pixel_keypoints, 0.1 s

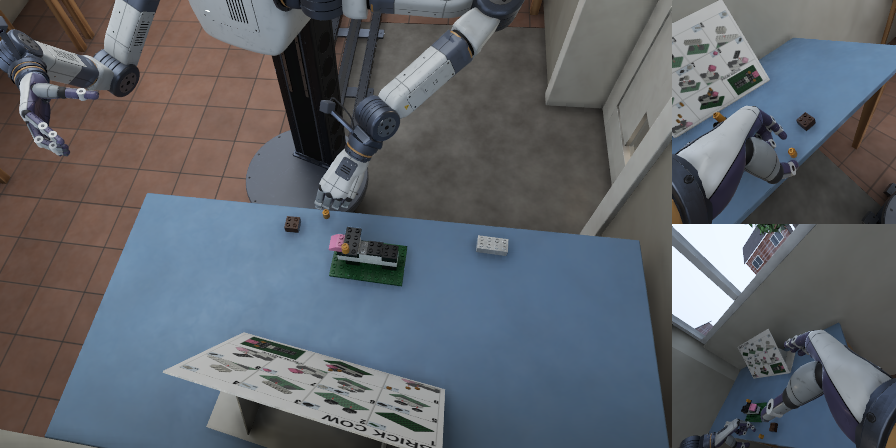R -485 -197 937, 95 31 -6, -31 85 -43, 96, tips 15 -12 123, 21 106 124, 4 106 125, -13 107 122, -28 104 102. L -20 -61 1127, -20 40 89, 49 -75 45, 23, tips 15 -20 124, 15 -73 126, 6 -44 74, -10 -40 66, -22 -39 59. Base. Camera 1002, -9 -50 -86

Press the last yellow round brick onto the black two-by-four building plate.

R183313500 L501421503494453501485470504t500498500i500503500m500500500l500500500
